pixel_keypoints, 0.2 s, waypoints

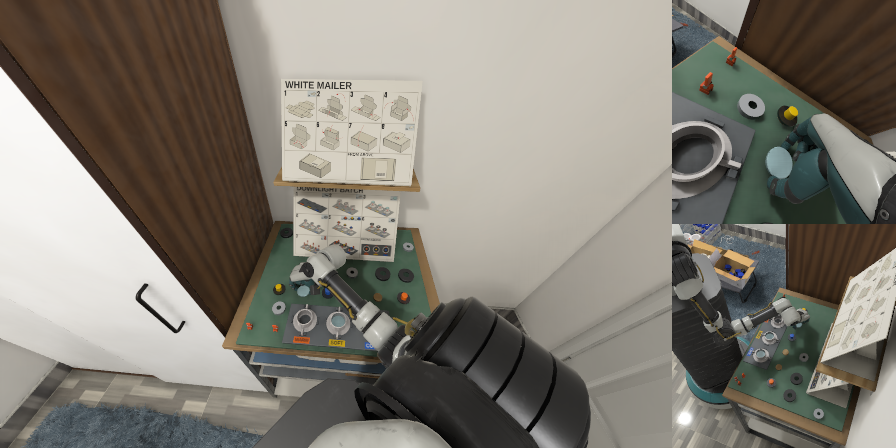R -119 240 815, 0 74 67, -97 -17 19, 26, tips 15 18 125, 15 75 126, 6 43 74, -10 40 66, -21 39 60. Base. Head -43 42. Camera 754, 0 -74 -67

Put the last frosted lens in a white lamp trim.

R463567500470598502463596498t500511498i501489498m500500498r500500497l501500498 B500500500
